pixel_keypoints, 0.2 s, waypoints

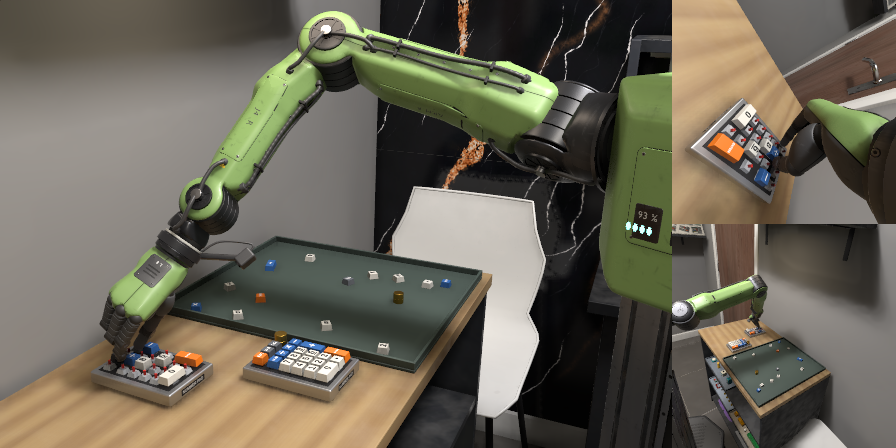R -282 169 933, -38 81 45, -44 27 -86, 10, tips 15 29 124, 15 64 126, 7 44 73, -10 40 66. Base. Camera 500, 1 -95 -31

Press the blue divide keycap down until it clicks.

R318578500302674498289685502t500500500i500500500m500500500r500500500 B500500500
